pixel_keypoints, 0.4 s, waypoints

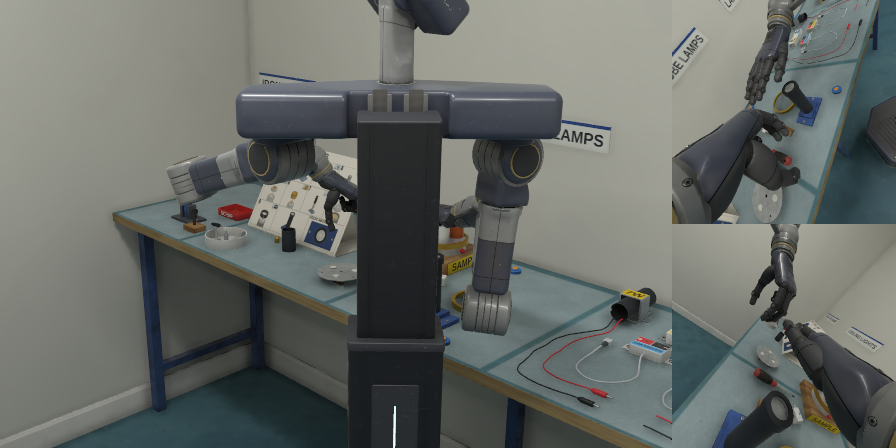R 197 43 1972, -32 73 60, -61 -64 46, 28, tips 56 104 75, 27 143 97, 4 151 106, -18 144 99, -39 121 88. L 25 5 2002, 0 95 31, -100 2 -4, 52, tips 15 -13 124, 24 -81 125, 6 -80 125, -10 -40 66, -21 -39 60. Base. Camera 858, 0 -95 -31

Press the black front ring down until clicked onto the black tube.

R600515512586577513574560511t500500500i500500500m500503496r500501499l500502497 L509430500496502500523501500t500500500i500501500m500500500r500500500l501501499 B500500500
